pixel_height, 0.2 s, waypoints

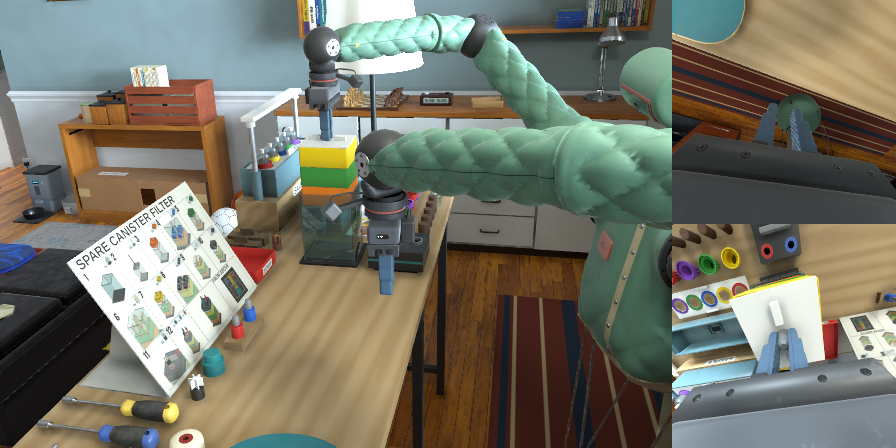R -43 391 1480, -1 100 0, -25 0 -97, 13. L 57 485 889, 0 100 0, 15 0 99, 21. Base. Camera 717, -2 39 92, 100 5 0

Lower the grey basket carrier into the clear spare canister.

R326147291500500499487 L385282231500500500500 B500500500
